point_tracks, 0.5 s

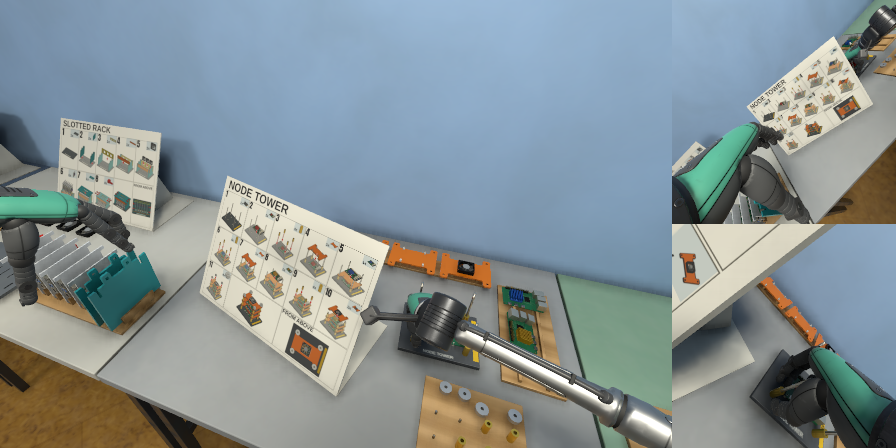R 163 225 658, 7 78 62, 14 -62 77, 23, tips 15 28 125, 23 66 125, 6 66 125, -10 41 65, -22 40 59. L -338 57 424, 0 80 59, -55 50 -67, 96, tips 15 12 123, 21 -106 124, 4 -106 125, -13 -107 122, -28 -104 102. Base. Head 5 34. Camera 611, 0 -80 -59
0: (419.6, 294.6, 0.584)
1: (414.7, 341.6, 0.642)
2: (413.6, 323.2, 0.675)
3: (0.015, 0.028, 0.125)
4: (0.023, 0.066, 0.125)
5: (0.006, 0.066, 0.125)
6: (-0.010, 0.041, 0.065)
7: (-0.022, 0.040, 0.059)
10: (27.6, 187.3, 0.352)
11: (27.3, 294.6, 0.385)
12: (123.1, 242.5, 0.462)
13: (0.015, 0.012, 0.123)
14: (0.021, -0.106, 0.124)
15: (0.004, -0.106, 0.125)
16: (-0.013, -0.107, 0.122)
17: (-0.028, -0.104, 0.102)
base: (0.000, 0.000, 0.000)
head: (0.085, 0.595)

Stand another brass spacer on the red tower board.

0: (424.8, 271.8, 0.549)
1: (419.1, 323.6, 0.607)
2: (417.8, 305.2, 0.640)
3: (0.015, 0.027, 0.125)
6: (-0.010, 0.040, 0.066)
7: (-0.022, 0.039, 0.059)
10: (27.6, 187.3, 0.352)
11: (27.3, 294.6, 0.384)
12: (123.1, 242.5, 0.462)
